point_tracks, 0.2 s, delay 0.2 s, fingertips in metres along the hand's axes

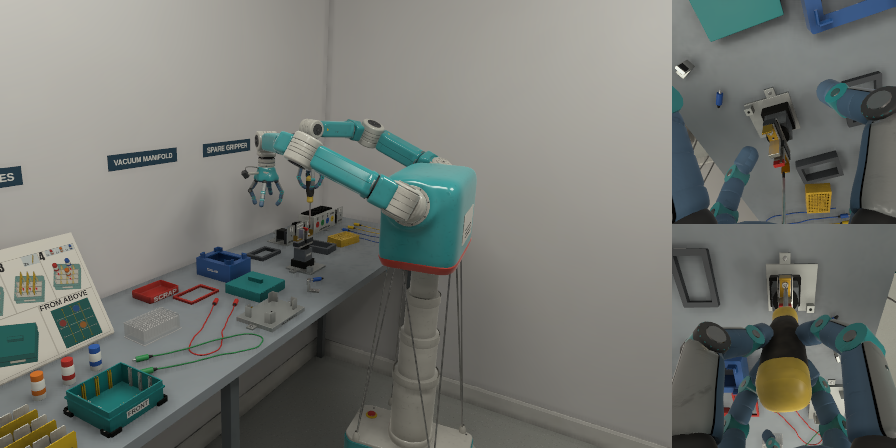R -98 -143 1908, -4 96 29, 26 28 -92, 26, tips 0 -20 122, 20 0 122, 0 20 122, -19 0 122. L -246 -78 1784, -4 96 27, -100 -5 3, 64, tips 0 39 123, 96 0 109, 0 -39 123, -96 0 109. Base. Camera 1549, 4 -96 -27
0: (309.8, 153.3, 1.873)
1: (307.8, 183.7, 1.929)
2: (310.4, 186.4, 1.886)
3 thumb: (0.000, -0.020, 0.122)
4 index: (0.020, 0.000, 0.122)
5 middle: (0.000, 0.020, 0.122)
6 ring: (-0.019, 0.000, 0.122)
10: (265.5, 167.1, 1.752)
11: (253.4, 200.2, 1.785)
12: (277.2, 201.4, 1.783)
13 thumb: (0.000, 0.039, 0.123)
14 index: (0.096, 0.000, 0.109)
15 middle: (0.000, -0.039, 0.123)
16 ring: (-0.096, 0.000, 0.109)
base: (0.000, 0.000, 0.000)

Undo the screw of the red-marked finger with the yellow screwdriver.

0: (310.0, 155.6, 1.873)
1: (310.8, 186.4, 1.922)
2: (308.0, 188.1, 1.893)
3 thumb: (0.000, 0.011, 0.101)
4 index: (-0.020, 0.000, 0.089)
5 middle: (0.001, -0.020, 0.088)
6 ring: (0.019, 0.000, 0.091)
14 index: (0.095, 0.000, 0.110)
15 middle: (0.000, -0.039, 0.124)
base: (0.000, 0.000, -0.001)
